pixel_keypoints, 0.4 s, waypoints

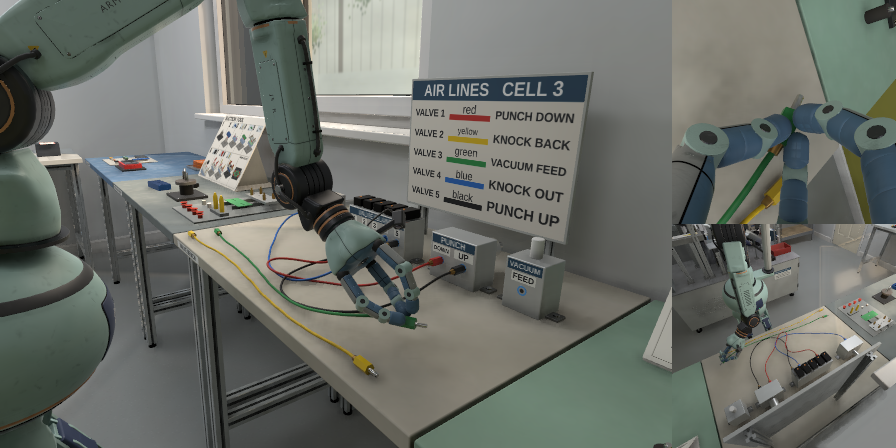R 93 121 625, 58 74 -33, -32 -16 -93, 8, tips 0 -3 144, 14 8 146, -7 15 148. Base. Camera 349, 0 -96 -28

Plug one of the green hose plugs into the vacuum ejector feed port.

R548517494607599540611599551t500514490i500500500m509483493 B500500500
